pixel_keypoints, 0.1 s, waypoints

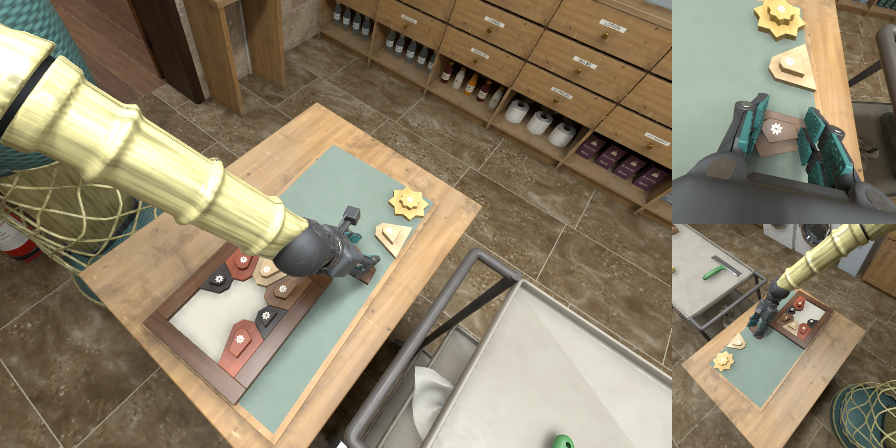R 47 62 698, 43 12 89, 59 71 -38, 49. Camera 676, 7 -52 -85

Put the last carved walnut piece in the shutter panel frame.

R496532472513522474531554478
